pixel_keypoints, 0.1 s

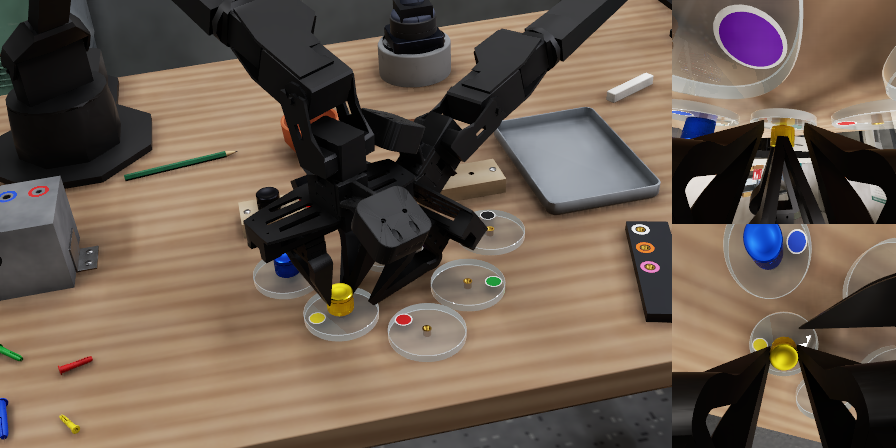R 3 60 794, 8 82 57, 83 -38 41, 23. L 24 55 815, -54 84 -11, 69 37 -62, 36. Camera 1258, -9 -81 -57

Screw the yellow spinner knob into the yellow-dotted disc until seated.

R491430500482602509523592490 L592428500
